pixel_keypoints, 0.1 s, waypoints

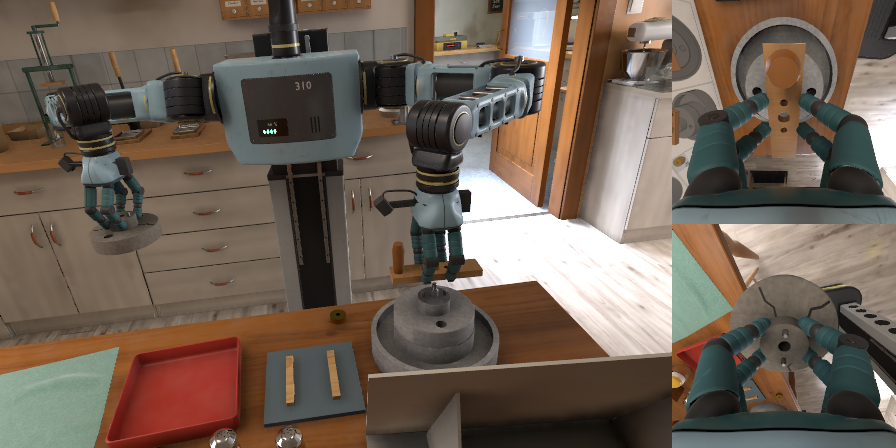R -425 -12 846, 7 90 43, 18 -44 88, 26, tips 18 -21 130, 19 22 131, -19 25 131, -19 -24 131. L 154 67 670, 7 90 43, -6 -43 90, 28, tips 19 22 130, 19 -22 130, -19 -22 131, -19 22 130. Base. Camera 1288, -7 -90 -43

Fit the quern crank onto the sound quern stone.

R267400499280492506291483491t500523490i504460479m504459475r504543473 L599475515594569504600586524t500487496i500522492m500523491r500478492 B500499499
